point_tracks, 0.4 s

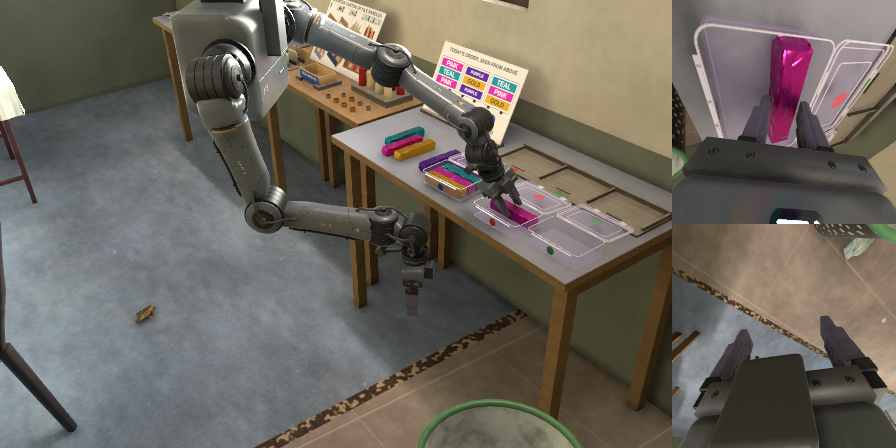R 202 190 1730, 6 84 54, -23 54 -81, 94. L 492 -50 1903, 51 67 53, 73 -67 14, 36. Base. Camera 1857, -6 -84 -54
0: (414.0, 259.4, 1.665)
1: (417.0, 283.9, 1.776)
2: (411.1, 311.9, 1.684)
10: (493.4, 174.7, 1.839)
11: (516.9, 198.5, 1.907)
12: (503.0, 211.7, 1.899)
base: (0.000, 0.000, 0.000)

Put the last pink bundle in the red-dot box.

0: (414.0, 259.4, 1.665)
1: (417.0, 283.8, 1.776)
2: (411.1, 311.8, 1.684)
10: (495.9, 171.0, 1.837)
11: (519.4, 194.9, 1.905)
12: (505.5, 208.2, 1.897)
